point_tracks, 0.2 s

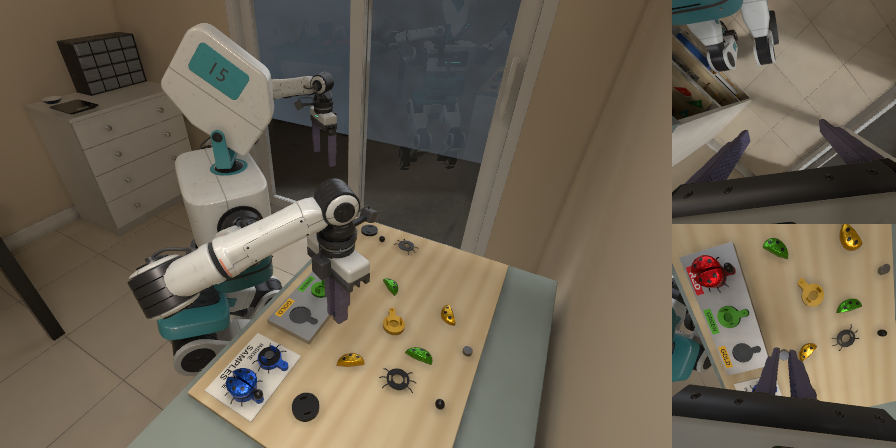R 3 177 739, 1 82 57, 59 46 -66, 17. L -44 -253 1360, 1 81 58, -42 -52 74, 128. Base. Camera 672, -1 -81 -58
0: (336.1, 265.9, 0.671)
1: (331.1, 305.4, 0.752)
2: (342.0, 316.7, 0.727)
10: (322.4, 122.9, 1.291)
11: (315.5, 147.0, 1.415)
12: (331.6, 162.5, 1.306)
base: (0.000, 0.000, 0.000)

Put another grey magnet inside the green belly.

0: (327.1, 247.5, 0.716)
1: (324.9, 288.7, 0.792)
2: (331.8, 293.2, 0.781)
